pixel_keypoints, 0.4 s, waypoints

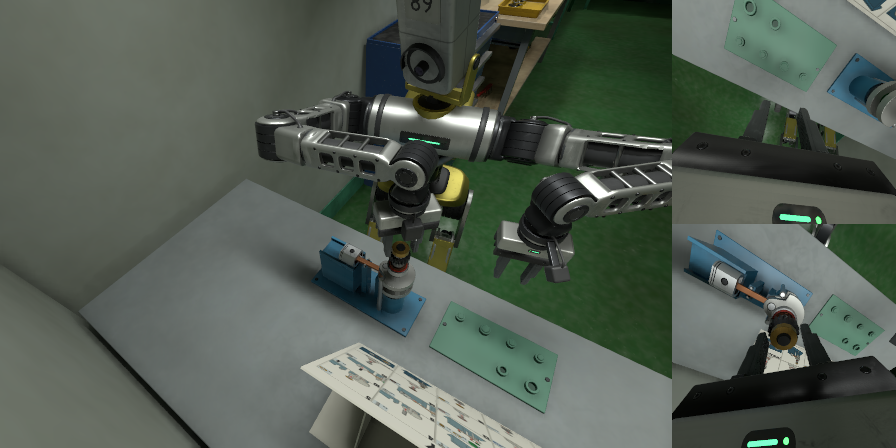R 132 48 640, 6 66 75, 99 -16 6, 45. L 349 100 626, 6 66 75, -94 -22 26, 39. Base. Camera 764, -5 -66 -75

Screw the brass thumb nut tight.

R570472501558535502570532499 L698516500 B500500500
